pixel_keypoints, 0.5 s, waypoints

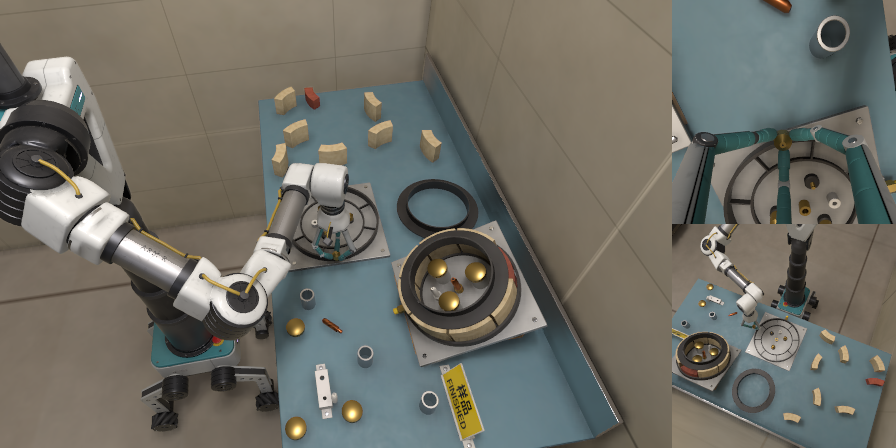R 0 84 1235, 4 62 78, -77 -48 41, 18, tips 0 -16 199, 12 7 199, -14 8 199. Base. Camera 1086, -4 -62 -78

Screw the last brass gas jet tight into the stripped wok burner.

R492482521498522527490523513t500510497i486491494m514493495
